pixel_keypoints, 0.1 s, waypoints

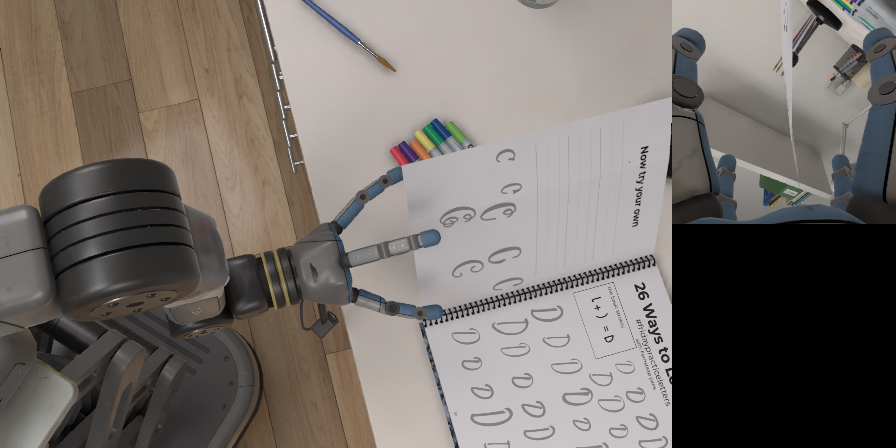R 80 20 788, 96 -25 11, -25 -97 6, 126, tips 0 -73 123, 73 0 123, 0 73 123, -73 0 123. Camera 880, 0 -24 -97

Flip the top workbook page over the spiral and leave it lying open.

R486563504615624503579419500t500500500i500500500m500500500r500500500
